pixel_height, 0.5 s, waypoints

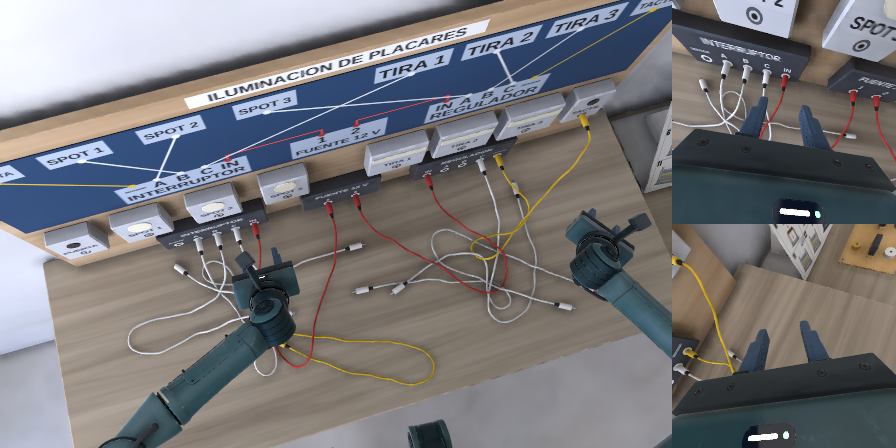R 524 1129 320, 43 71 56, 78 1 -62, 44. L -138 1135 251, -19 72 67, 96 1 27, 44. Base. Camera 1269, 0 96 27, 100 0 0

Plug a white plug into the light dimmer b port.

R600277092499569500500 L265281177502500500500 B500500500
